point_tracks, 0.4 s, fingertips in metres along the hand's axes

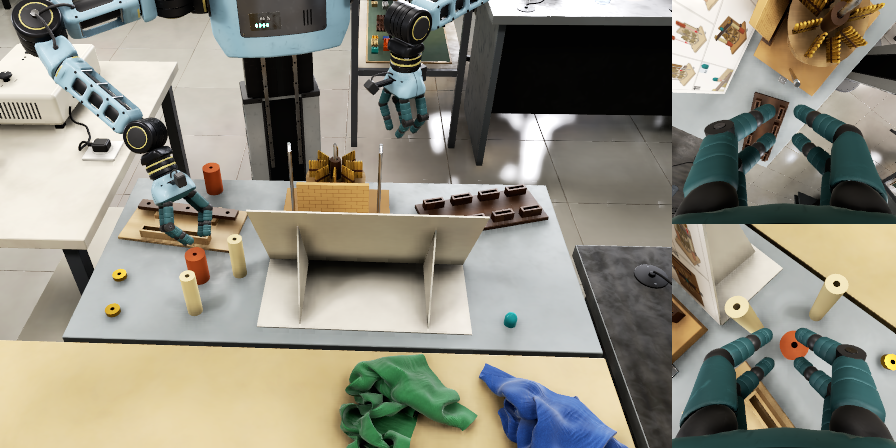R -290 21 1274, 41 90 16, -77 43 -47, 23, tips 19 -19 131, 19 19 131, -19 19 131, -19 -19 131. L 136 -204 1289, 2 76 65, -51 -55 66, 18, tips 18 18 131, 19 -17 131, -19 -17 131, -19 17 131. Base. Camera 1754, -1 -76 -65
0: (167.3, 180.2, 1.255)
1: (202.6, 228.9, 1.284)
2: (184.4, 238.1, 1.264)
3 thumb: (0.019, -0.019, 0.131)
4 index: (0.019, 0.019, 0.131)
5 middle: (-0.019, 0.019, 0.131)
6 ring: (-0.019, -0.019, 0.131)
10: (403.9, 71.6, 1.210)
11: (395.4, 120.5, 1.301)
12: (406.1, 128.8, 1.276)
13 thumb: (0.018, 0.018, 0.131)
14 index: (0.019, -0.017, 0.131)
15 middle: (-0.019, -0.017, 0.131)
16 ring: (-0.019, 0.017, 0.131)
base: (0.000, 0.000, 0.000)

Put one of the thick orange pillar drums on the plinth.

0: (156.2, 195.9, 1.270)
1: (195.4, 240.8, 1.300)
2: (178.6, 251.2, 1.277)
3 thumb: (0.019, -0.020, 0.131)
6 ring: (-0.019, -0.020, 0.131)
10: (404.2, 72.1, 1.210)
11: (395.6, 120.9, 1.301)
12: (406.3, 129.2, 1.276)
15 middle: (-0.019, -0.018, 0.131)
